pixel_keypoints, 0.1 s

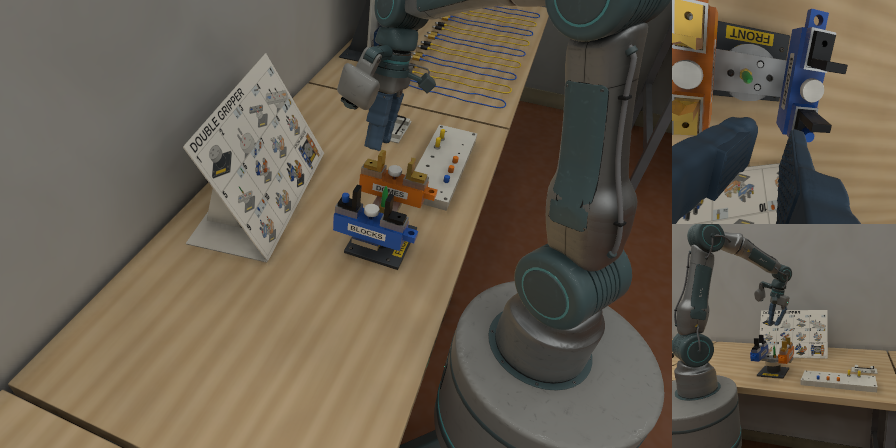R 75 -158 1033, -16 86 48, -48 36 -80, 21. Base. Camera 1695, 3 -74 -67

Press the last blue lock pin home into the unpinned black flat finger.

R571280535562365533553371536 B500500500
